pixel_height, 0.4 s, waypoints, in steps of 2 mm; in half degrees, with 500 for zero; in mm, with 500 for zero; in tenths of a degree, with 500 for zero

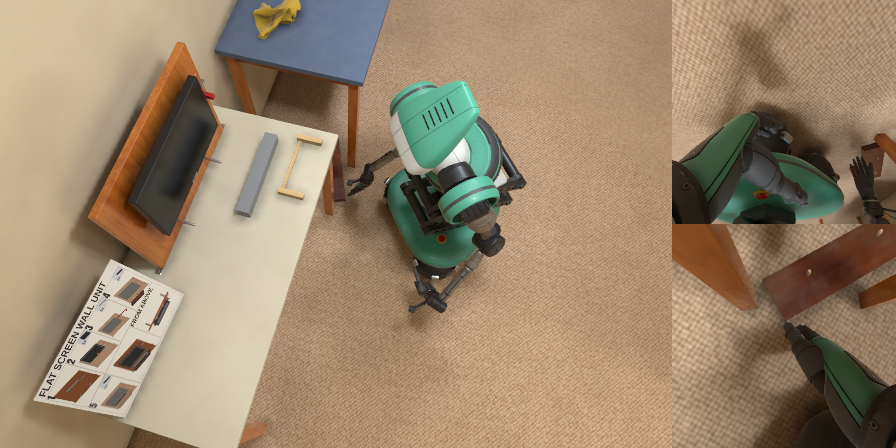R 101 2197 965, 20 73 -65, -46 65 60, 29, tips 55 104 74, 26 143 97, 4 153 102, -17 145 97, -40 123 85. L 326 2022 521, -30 27 92, -20 -96 22, 96, tips 15 12 123, 21 -106 124, 4 -106 125, -13 -106 122, -28 -104 102. Base. Camera 2302, -2 93 36, 100 2 0

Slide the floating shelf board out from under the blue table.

R358197062498518503501i500500500m500500500r500500500l500500500 Lt500500500i500500500m500500500r500501500l500500500 B500500500
